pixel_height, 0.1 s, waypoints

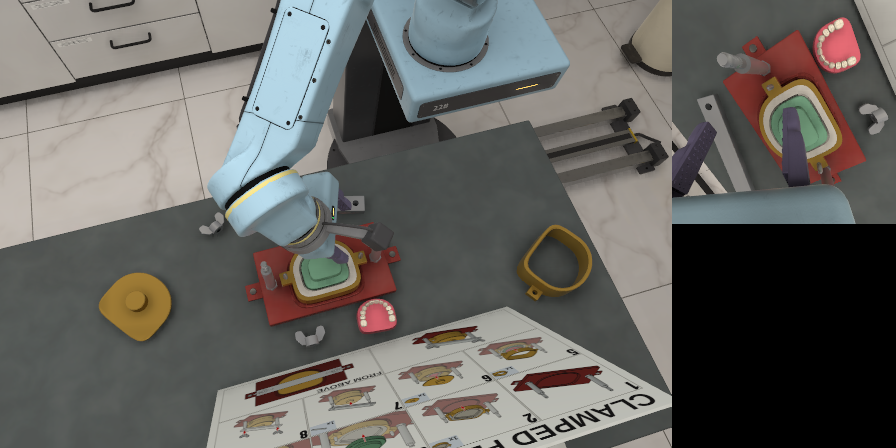R 12 627 227, 44 90 -3, -6 0 -100, 67. Camera 708, 1 92 39, 100 -1 0

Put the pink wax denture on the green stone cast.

R343253081500479505500
